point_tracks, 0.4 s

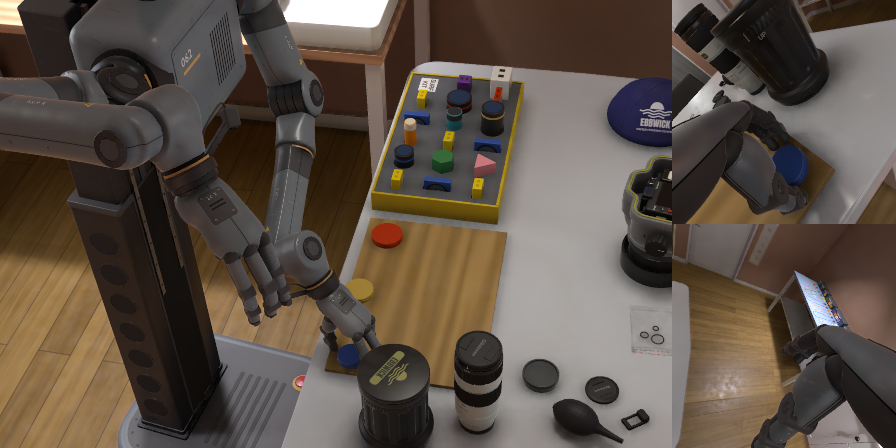R -109 64 1280, 7 72 69, 64 50 -59, 96, tips 17 -13 122, 29 106 123, 6 107 125, -18 107 121. L 26 239 1916, 8 73 68, -81 -35 47, 60, tips 17 -8 123, 27 -85 125, 6 -85 125, -13 -40 66. Base. Camera 1517, -7 -72 -69
0: (233.9, 203.3, 1.197)
1: (220.0, 250.4, 1.314)
2: (275.3, 300.3, 1.246)
3: (0.017, -0.013, 0.122)
4: (0.029, 0.106, 0.123)
5: (0.006, 0.107, 0.125)
6: (-0.018, 0.107, 0.121)
10: (344.4, 308.5, 1.835)
11: (331.8, 343.6, 1.935)
12: (367.2, 361.2, 1.897)
13: (0.017, -0.008, 0.123)
14: (0.027, -0.085, 0.125)
15: (0.006, -0.085, 0.125)
16: (-0.013, -0.040, 0.066)
base: (0.000, 0.000, 0.000)

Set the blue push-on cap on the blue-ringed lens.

0: (233.9, 203.0, 1.197)
1: (220.0, 250.1, 1.314)
2: (275.3, 300.0, 1.246)
10: (344.4, 308.5, 1.835)
11: (334.4, 344.9, 1.932)
12: (364.5, 359.8, 1.900)
13: (0.017, -0.015, 0.123)
14: (0.027, -0.079, 0.125)
15: (0.006, -0.080, 0.125)
